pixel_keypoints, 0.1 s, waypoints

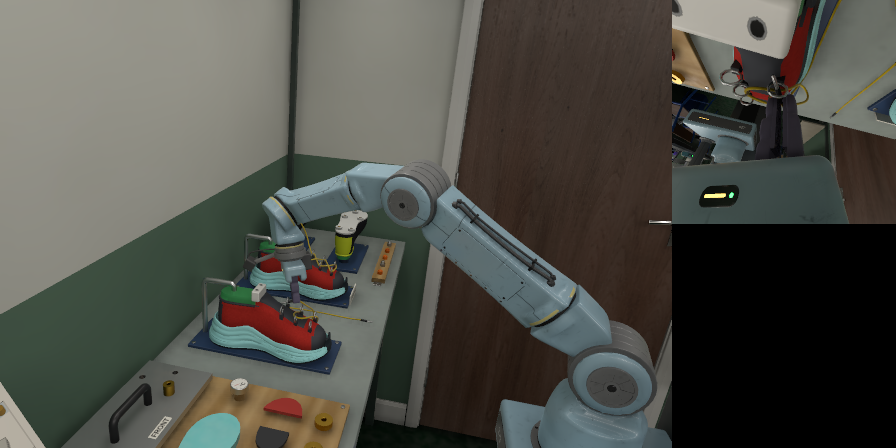R -90 161 1064, 11 98 16, -20 -14 97, 4. Camera 630, 7 -94 -33

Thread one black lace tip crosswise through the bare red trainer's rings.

R456530502456611501457608496
